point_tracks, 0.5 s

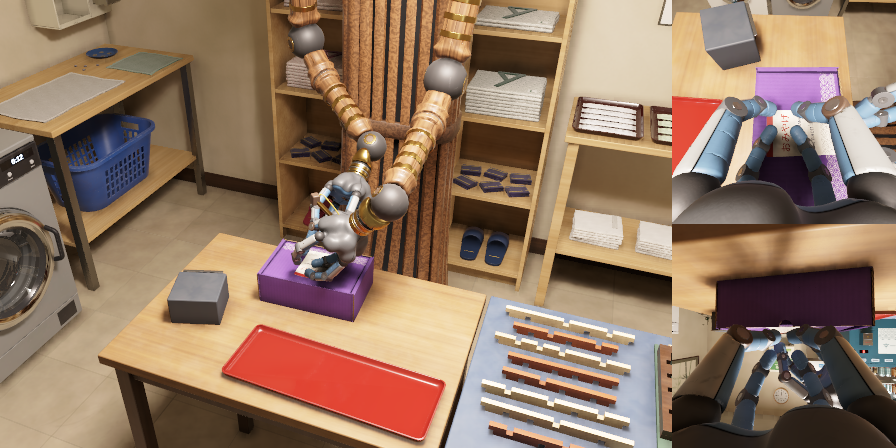R -18 28 1635, -41 85 -34, 44 -14 -89, 30, tips 0 -19 179, 20 0 179, 0 30 179, -30 0 179. L -67 89 1544, -65 48 59, -24 -87 44, 36, tips 0 28 179, 28 0 179, 1 -28 179, -28 -1 179. Base. Camera 1026, 0 -84 -54
0: (346.6, 195.2, 1.675)
1: (323.8, 235.3, 1.657)
2: (332.0, 232.8, 1.613)
3: (0.000, -0.019, 0.179)
4: (0.020, 0.000, 0.179)
5: (0.000, 0.030, 0.179)
6: (-0.030, 0.000, 0.179)
10: (339.7, 236.6, 1.474)
11: (304.7, 249.6, 1.557)
12: (309.9, 270.0, 1.532)
13: (0.000, 0.028, 0.179)
14: (0.028, 0.000, 0.179)
15: (0.001, -0.028, 0.179)
16: (-0.028, -0.001, 0.179)
base: (0.000, 0.000, 0.000)

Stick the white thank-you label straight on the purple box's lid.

0: (342.5, 181.9, 1.703)
1: (318.2, 222.3, 1.698)
2: (331.0, 217.7, 1.628)
3: (0.000, -0.042, 0.179)
4: (0.042, 0.000, 0.179)
5: (0.000, 0.042, 0.179)
6: (-0.042, 0.000, 0.179)
10: (344.1, 232.6, 1.465)
11: (308.1, 243.3, 1.551)
12: (314.7, 268.9, 1.521)
13: (0.000, 0.027, 0.179)
15: (-0.001, -0.042, 0.184)
16: (-0.037, -0.001, 0.182)
